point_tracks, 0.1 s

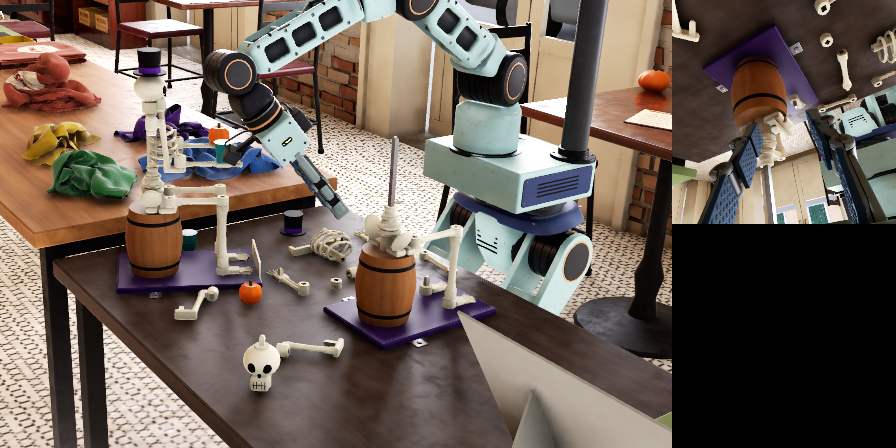R -10 -41 1569, 54 68 50, -36 -35 87, 54. Base. Camera 741, 4 -93 -36
0: (288.1, 147.0, 1.509)
1: (336.7, 206.0, 1.537)
2: (321.1, 191.6, 1.601)
base: (0.000, 0.000, 0.000)

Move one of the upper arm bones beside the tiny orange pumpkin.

0: (270.2, 157.1, 1.508)
1: (314.2, 215.6, 1.554)
2: (289.0, 202.7, 1.608)
